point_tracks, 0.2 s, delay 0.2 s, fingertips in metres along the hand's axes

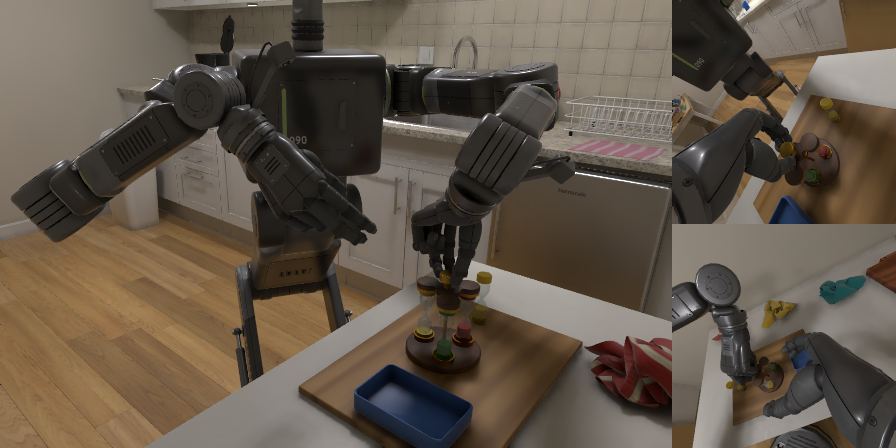R 18 -21 654, 68 42 60, 30 59 -75, 84, tips 15 -3 125, 24 96 125, 6 97 125, -10 40 66, -21 39 59. L 162 70 712, -1 94 35, 26 34 -90, 19, tips 15 -31 124, 24 -65 125, 7 -65 125, -10 -40 60, -21 -39 55. Base. Camera 463, 0 -94 -35
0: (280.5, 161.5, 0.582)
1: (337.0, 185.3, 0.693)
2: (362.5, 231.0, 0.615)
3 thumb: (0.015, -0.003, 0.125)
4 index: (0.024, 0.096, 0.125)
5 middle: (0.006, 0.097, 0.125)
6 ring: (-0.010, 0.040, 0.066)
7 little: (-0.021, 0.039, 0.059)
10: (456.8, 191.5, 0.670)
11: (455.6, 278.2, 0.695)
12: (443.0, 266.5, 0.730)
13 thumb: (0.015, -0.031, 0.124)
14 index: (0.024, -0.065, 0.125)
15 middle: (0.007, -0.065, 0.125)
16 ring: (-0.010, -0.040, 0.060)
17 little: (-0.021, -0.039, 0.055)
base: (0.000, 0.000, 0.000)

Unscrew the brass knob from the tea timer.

0: (281.4, 161.5, 0.582)
1: (337.7, 185.5, 0.693)
2: (363.2, 231.0, 0.615)
3 thumb: (0.015, -0.002, 0.124)
5 middle: (0.006, 0.096, 0.125)
6 ring: (-0.011, 0.040, 0.066)
10: (457.5, 192.8, 0.671)
11: (458.6, 274.6, 0.709)
12: (441.4, 272.1, 0.717)
13 thumb: (0.017, -0.050, 0.117)
14 index: (0.022, -0.053, 0.121)
15 middle: (0.006, -0.054, 0.121)
16 ring: (-0.010, -0.041, 0.058)
17 little: (-0.021, -0.040, 0.052)
